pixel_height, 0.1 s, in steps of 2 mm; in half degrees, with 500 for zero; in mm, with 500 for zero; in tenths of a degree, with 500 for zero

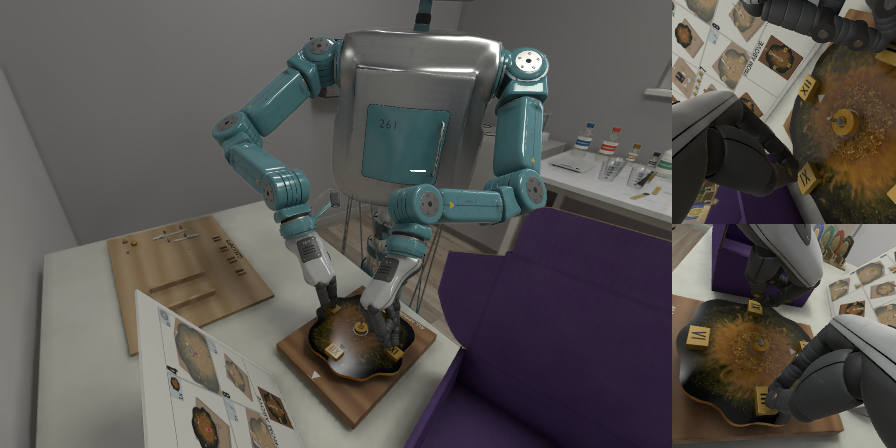R 11 419 438, 25 97 7, 26 0 -97, 0, tips 15 42 124, 17 51 125, 6 45 63. L 109 415 351, 26 93 -27, 71 0 71, 0, tips 11 -45 123, 17 -52 125, 6 -45 63. Base. Camera 1288, 2 50 87, 100 -5 0

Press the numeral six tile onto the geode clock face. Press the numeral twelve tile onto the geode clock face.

R330300434500500500500t502513495i503486495m500500500 L389332443501497502501t506490497i502512495m500500500 B500500500
